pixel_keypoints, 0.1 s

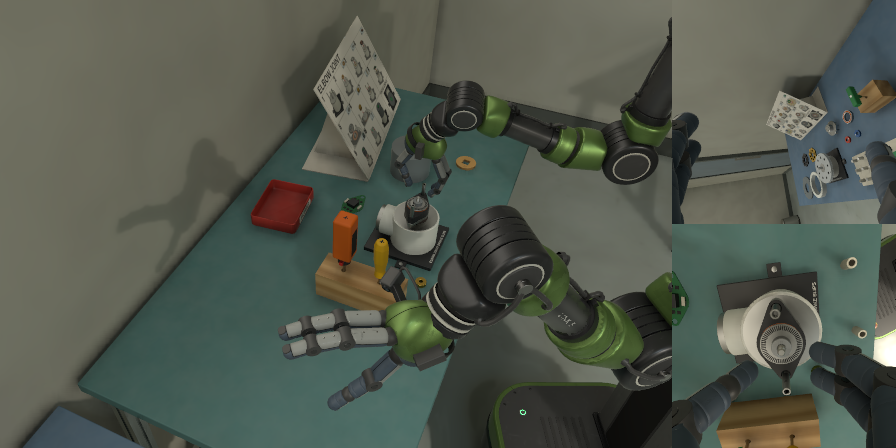R 191 -89 1353, 1 72 69, 90 30 -33, 40, tips 0 -29 145, 12 28 146, -12 28 147. L -18 162 658, -92 39 5, 30 62 72, 126, tips 0 75 145, 12 -74 147, -12 -74 147. Base. Camera 1888, 0 -72 -70

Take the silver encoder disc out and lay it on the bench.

R587382508t500499500i500500500m500501500 L583656500502760500459671500 B500500500
